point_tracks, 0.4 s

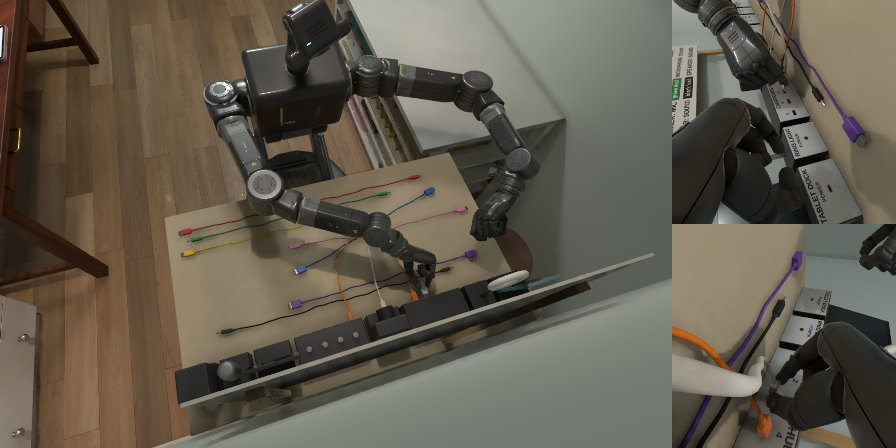R 242 168 998, 21 94 25, 95 -26 19, 3, tips 16 34 124, 15 60 126, 7 45 62, -10 43 56, -22 41 51. L 432 47 1000, 20 94 26, 95 -25 17, 7, tips 18 -31 106, 18 -63 107, 7 -43 74, -10 -40 66, -22 -39 60. Base. Camera 997, 6 -43 -90
0: (415.2, 243.1, 0.968)
1: (418.0, 284.3, 0.996)
2: (425.6, 281.9, 1.000)
3: (0.016, 0.034, 0.124)
4: (0.015, 0.060, 0.126)
5: (0.007, 0.045, 0.062)
6: (-0.010, 0.043, 0.056)
7: (-0.022, 0.041, 0.051)
10: (485.8, 198.6, 0.968)
11: (493.6, 238.7, 1.002)
12: (485.1, 241.2, 0.997)
13: (0.018, -0.031, 0.106)
14: (0.018, -0.063, 0.107)
15: (0.007, -0.043, 0.074)
16: (-0.010, -0.040, 0.066)
17: (-0.022, -0.039, 0.060)
base: (0.000, 0.000, 0.000)

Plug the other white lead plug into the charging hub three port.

0: (415.1, 246.3, 0.964)
1: (419.3, 287.2, 0.993)
2: (425.7, 285.0, 0.997)
3: (0.018, 0.048, 0.120)
4: (0.017, 0.046, 0.121)
5: (0.007, 0.045, 0.063)
6: (-0.011, 0.043, 0.056)
7: (-0.022, 0.042, 0.052)
10: (485.8, 198.6, 0.968)
11: (493.7, 238.7, 1.002)
12: (485.1, 241.2, 0.997)
14: (0.018, -0.062, 0.107)
17: (-0.021, -0.039, 0.060)
